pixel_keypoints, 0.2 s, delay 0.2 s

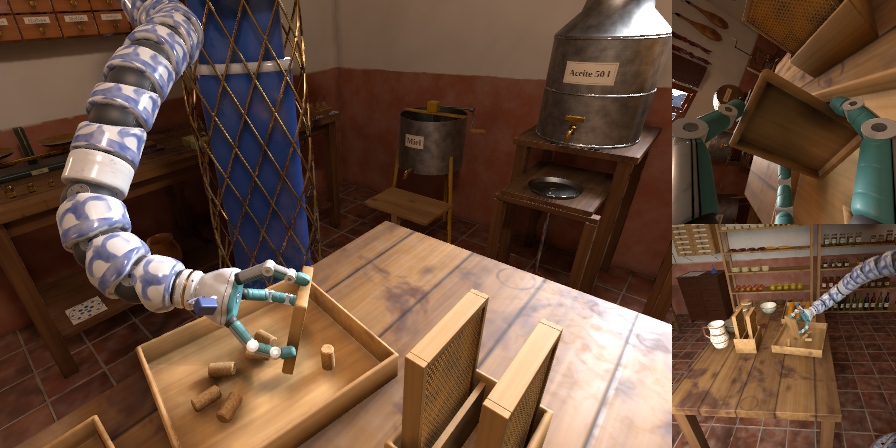R -64 131 604, 98 19 5, -19 86 48, 106, tips 0 -56 147, 56 33 147, -54 33 147. Camera 539, -5 -88 -48

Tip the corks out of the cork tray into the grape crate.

R369617516437567493450652482t500504500i470493498m530493498
